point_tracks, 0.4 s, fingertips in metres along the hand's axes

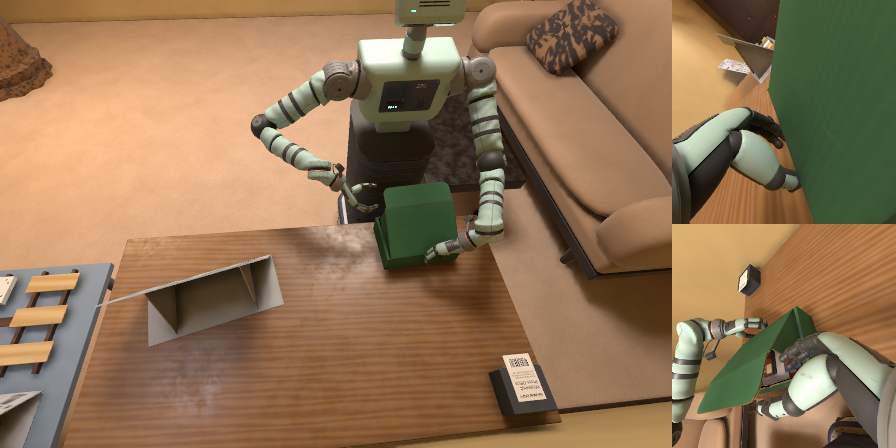R 128 -94 1035, 98 -10 18, 8 99 11, 54, tips 12 6 105, 18 73 106, 3 73 105. L 337 116 1050, -12 55 82, 97 -12 22, 44, tips 13 -11 105, 17 -67 105, 3 -67 105. Base. Camera 1769, 2 -54 -84
0: (338.3, 198.0, 1.013)
1: (372.6, 183.9, 1.031)
2: (374.0, 206.0, 1.039)
3 thumb: (0.012, 0.006, 0.105)
4 index: (0.018, 0.073, 0.106)
5 middle: (0.003, 0.073, 0.105)
10: (449.3, 239.2, 0.951)
11: (442.6, 255.9, 1.057)
12: (425.8, 258.5, 1.043)
13 thumb: (0.013, -0.011, 0.105)
14 index: (0.017, -0.067, 0.105)
15 middle: (0.003, -0.067, 0.105)
base: (0.000, 0.000, 0.000)

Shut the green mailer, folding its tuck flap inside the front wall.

0: (339.7, 191.9, 0.981)
1: (370.9, 175.8, 1.031)
2: (375.0, 205.4, 1.020)
3 thumb: (0.012, -0.010, 0.103)
4 index: (0.018, 0.090, 0.105)
5 middle: (0.003, 0.089, 0.105)
10: (449.4, 239.2, 0.951)
11: (442.6, 256.0, 1.057)
12: (425.8, 258.6, 1.043)
14 index: (0.018, -0.067, 0.105)
15 middle: (0.003, -0.067, 0.106)
